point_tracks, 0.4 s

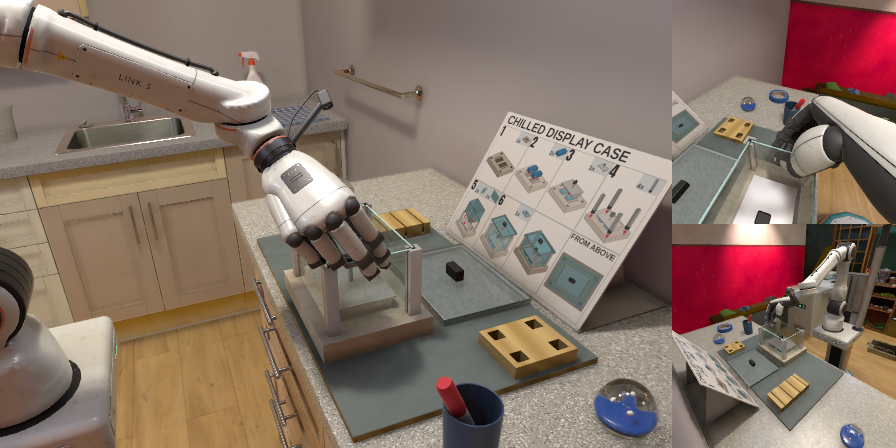R 51 53 746, 52 74 43, 30 32 -90, 0, tips 21 55 176, 34 76 178, 9 76 178, -15 61 80, -31 60 72. Base. Camera 1430, -6 -91 -42
0: (326.8, 197.3, 0.694)
1: (367.4, 257.0, 0.755)
2: (372.3, 262.2, 0.737)
3: (0.021, 0.055, 0.176)
4: (0.034, 0.076, 0.178)
5: (0.009, 0.076, 0.178)
6: (-0.015, 0.061, 0.080)
7: (-0.031, 0.060, 0.072)
base: (0.000, 0.000, 0.000)

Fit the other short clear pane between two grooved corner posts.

0: (326.5, 181.7, 0.685)
1: (366.5, 242.5, 0.750)
2: (373.5, 249.3, 0.725)
3: (0.021, 0.051, 0.176)
4: (0.034, 0.082, 0.178)
5: (0.009, 0.081, 0.177)
6: (-0.015, 0.060, 0.082)
7: (-0.030, 0.058, 0.074)
